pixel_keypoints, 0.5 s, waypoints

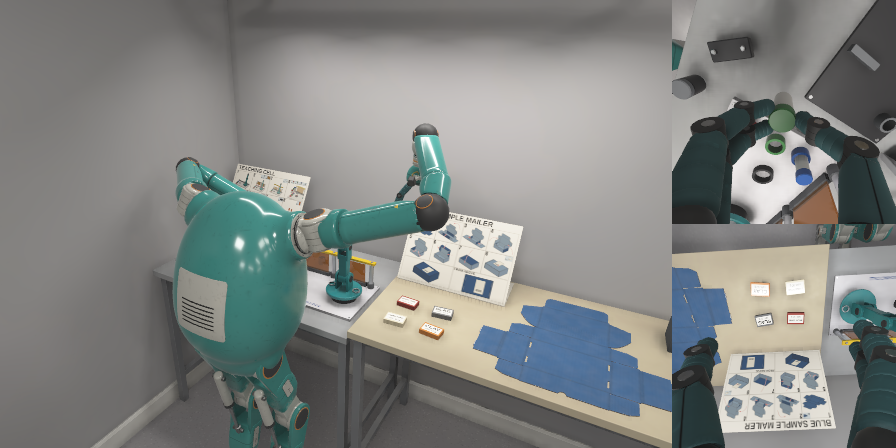R 254 -39 1451, -2 92 39, -87 -21 45, 126, tips 0 -75 146, 12 74 147, -12 74 147. L -310 151 1902, -2 92 40, -1 -40 92, 18, tips 0 18 145, 12 -17 147, -12 -17 147. Base. Camera 985, 1 -92 -40

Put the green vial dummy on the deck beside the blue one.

R584424500603487500559473500i500500500m500500500 L443511493444549490442553497t500489496i500507498m500509497 B500500500
